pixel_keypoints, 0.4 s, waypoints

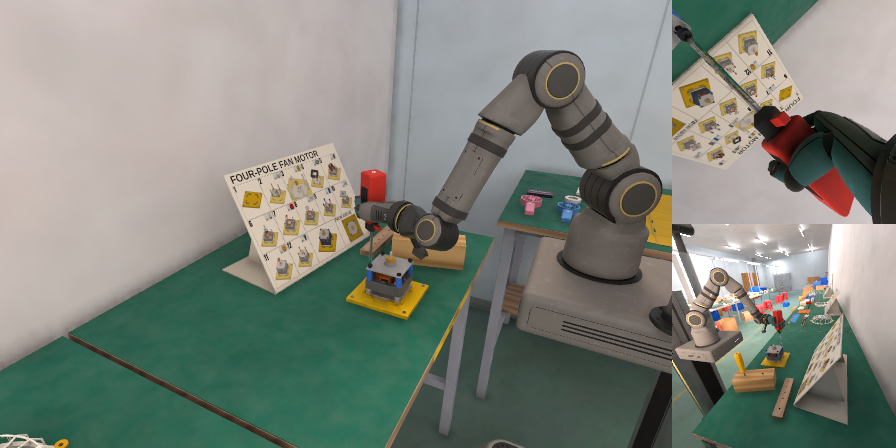R 73 -52 986, -2 -42 91, -100 -2 -3, 8, tips 12 23 100, 21 47 102, 4 40 104. Base. Camera 577, 1 -92 -40

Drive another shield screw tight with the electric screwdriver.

R537499502536464501527464501t503522495i496485493m501488494 B500500500
